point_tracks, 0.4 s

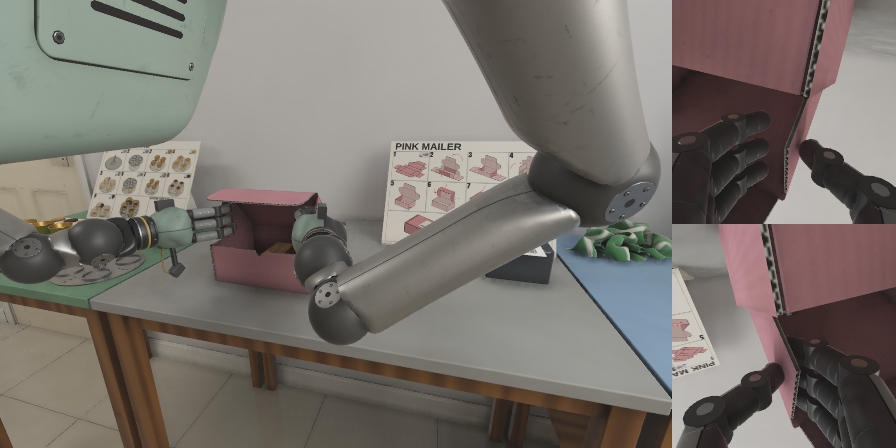R -36 -3 665, -8 -24 97, -99 -5 -10, 0, tips 0 -8 144, 23 6 146, 0 8 146, -23 8 148. L -243 -14 720, 64 -19 74, -76 -9 64, 23, tips 0 21 145, 23 -19 147, 0 -19 146, -23 -19 147. Base. Camera 1121, -2 -95 -31
0: (319.1, 238.7, 0.549)
1: (321.9, 221.7, 0.666)
2: (311.8, 221.2, 0.664)
3: (0.000, -0.008, 0.144)
4: (0.023, 0.006, 0.146)
5: (0.000, 0.008, 0.146)
6: (-0.023, 0.008, 0.148)
10: (165.0, 227.3, 0.631)
11: (216.6, 215.6, 0.733)
12: (227.5, 217.1, 0.706)
13: (0.000, 0.021, 0.145)
14: (0.023, -0.019, 0.147)
15: (0.000, -0.019, 0.146)
16: (-0.023, -0.019, 0.147)
base: (0.000, 0.000, 0.000)

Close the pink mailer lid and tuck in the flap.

0: (318.9, 239.2, 0.549)
1: (321.7, 222.0, 0.666)
2: (311.4, 221.4, 0.664)
3: (0.000, 0.002, 0.140)
4: (0.023, -0.001, 0.143)
5: (0.000, -0.002, 0.141)
6: (-0.023, -0.006, 0.140)
10: (123.3, 217.6, 0.614)
11: (190.3, 214.5, 0.710)
12: (196.8, 222.6, 0.646)
13: (0.000, 0.040, 0.145)
14: (0.023, -0.038, 0.147)
15: (0.000, -0.038, 0.146)
16: (-0.023, -0.038, 0.147)
